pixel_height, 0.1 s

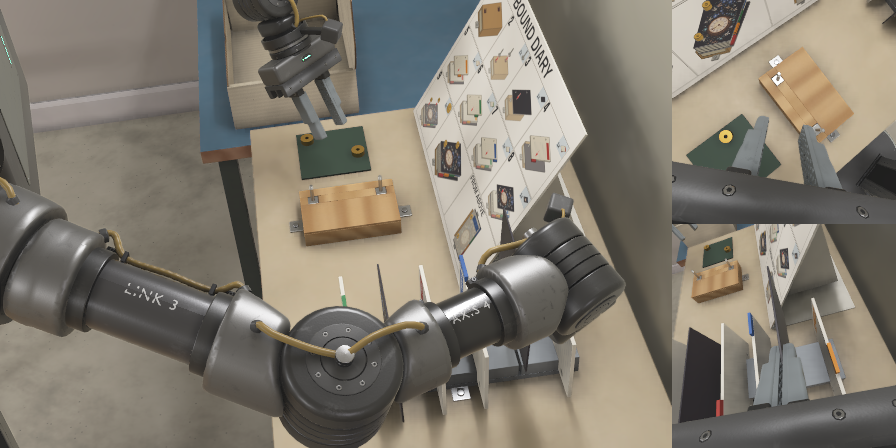R 133 926 856, -9 67 74, 100 4 8, 1. L -100 973 1232, 34 88 -32, -69 0 -73, 32. Base. Camera 1100, -6 69 72, 100 9 0

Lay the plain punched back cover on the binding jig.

R515256218508511509499 L327123127 B500500500
